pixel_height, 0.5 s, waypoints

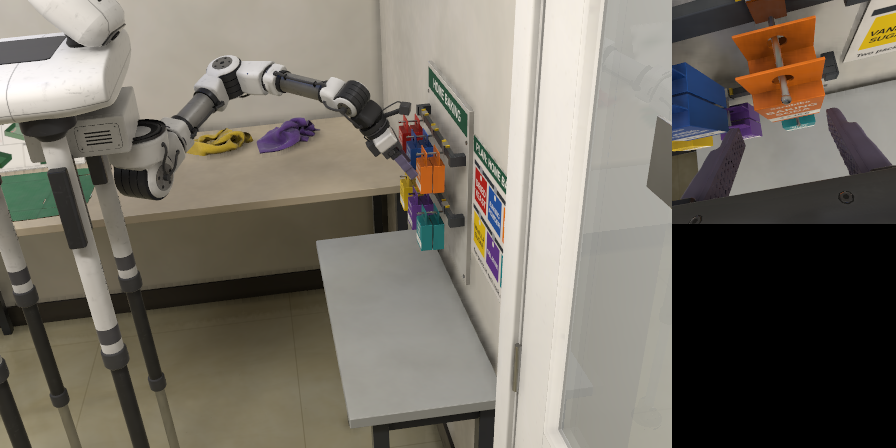R 124 735 1598, 56 83 7, 12 0 -99, 74. Base. Camera 1093, -3 48 87, 100 7 0

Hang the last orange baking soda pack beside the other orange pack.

R357160308500500500500 B500500500
